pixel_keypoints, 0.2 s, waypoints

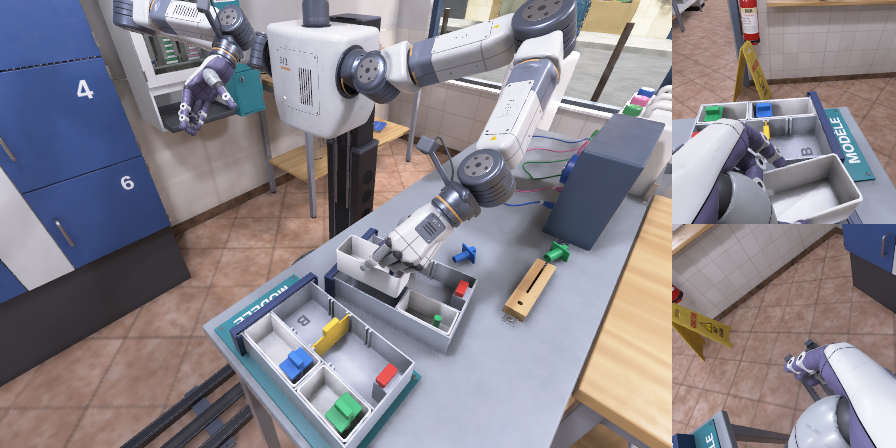R -273 -233 700, 28 92 -26, -93 33 17, 96, tips 15 -12 123, 21 106 124, 4 106 125, -13 107 122, -28 104 102. L 71 56 590, -49 44 75, 56 -51 66, 34, tips 14 -13 125, 15 -79 125, 6 -45 62, -10 -43 56, -22 -41 51. Base. Camera 1424, -1 -78 -62

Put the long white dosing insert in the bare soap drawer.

R363270500 L583505502543537496533556514t502488499i501512499m500500500r500500500l501500500 B500500500
